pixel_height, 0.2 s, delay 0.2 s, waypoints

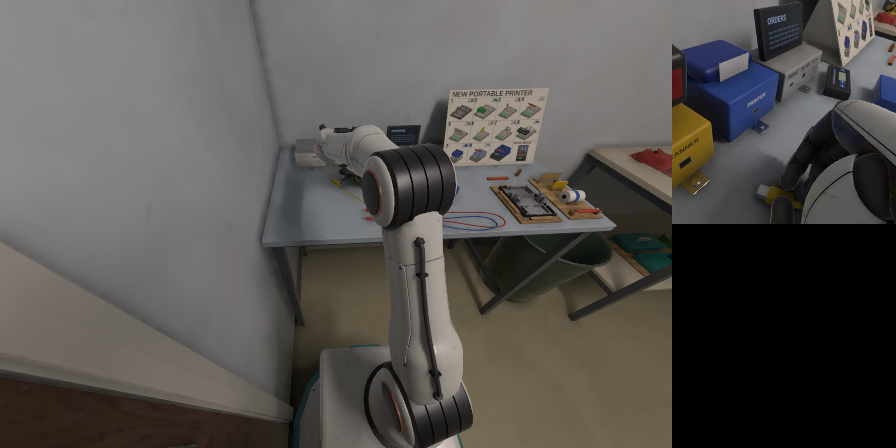R 71 551 778, -13 91 39, 94 -1 33, 0, tips 24 51 154, 26 83 156, 9 62 106, -14 57 94, -31 56 85. Base. Camera 562, 0 73 68, 100 0 0

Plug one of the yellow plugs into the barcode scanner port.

R352177004499500501500t500500500i500496501m500500500r499500500l500500500 B500500500
